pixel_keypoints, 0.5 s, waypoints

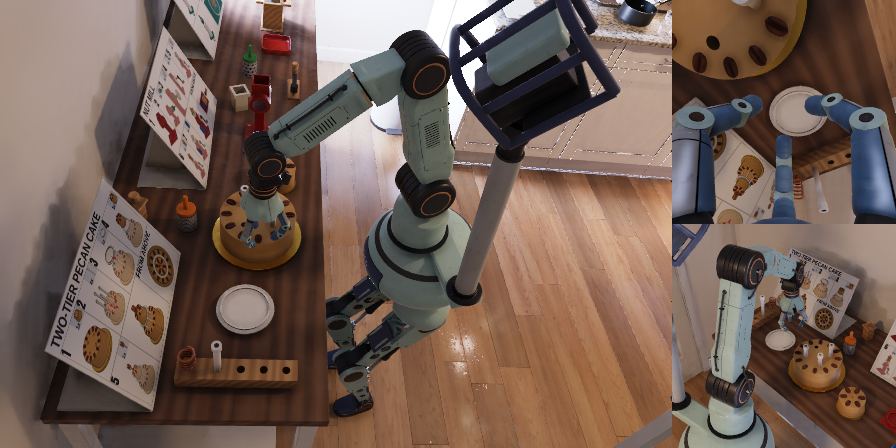R -177 23 1282, -14 64 76, 48 71 -51, 46, tips 0 -32 146, 27 16 146, -27 15 146. Base. Camera 1181, 14 -65 -75

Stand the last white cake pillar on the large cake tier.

R394569386389598398402639391t500499500i501501500m499500500 B500500500
